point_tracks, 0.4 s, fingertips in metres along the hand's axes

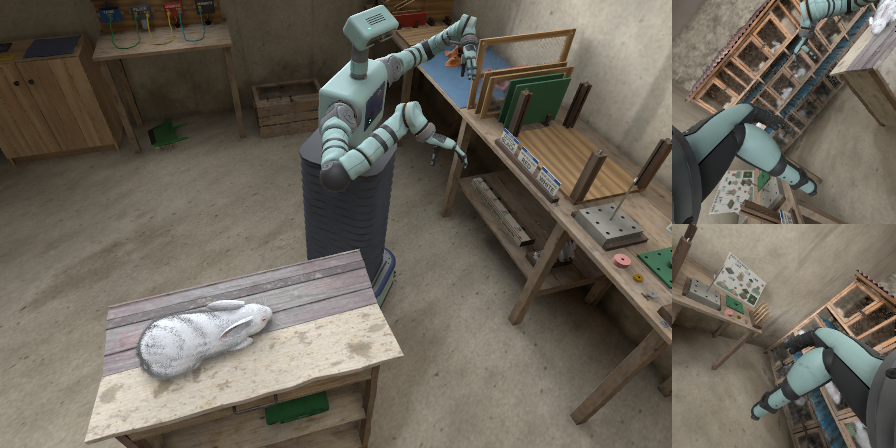R 353 -189 1342, 26 77 59, 86 9 -50, 81, tips 13 -10 103, 18 89 104, 3 90 105. L 513 -582 1681, 2 90 43, -7 -42 90, 81, tips 13 10 103, 18 -89 104, 3 -89 105. Base. Camera 1241, 0 -71 -71
0: (443.1, 128.5, 1.272)
1: (431.9, 162.4, 1.367)
2: (463.8, 163.0, 1.317)
3 thumb: (0.013, -0.010, 0.103)
4 index: (0.018, 0.089, 0.104)
5 middle: (0.003, 0.090, 0.105)
10: (469.3, 41.7, 1.630)
11: (461.5, 73.5, 1.726)
12: (470.3, 76.3, 1.636)
13 thumb: (0.013, 0.010, 0.103)
14 index: (0.018, -0.089, 0.104)
15 middle: (0.003, -0.089, 0.105)
base: (0.000, 0.000, 0.000)

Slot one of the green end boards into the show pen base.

0: (442.7, 128.9, 1.271)
1: (431.6, 162.8, 1.367)
2: (463.4, 163.4, 1.316)
10: (469.0, 41.7, 1.628)
11: (461.3, 73.5, 1.725)
12: (470.0, 76.4, 1.634)
base: (0.058, 0.102, 0.198)
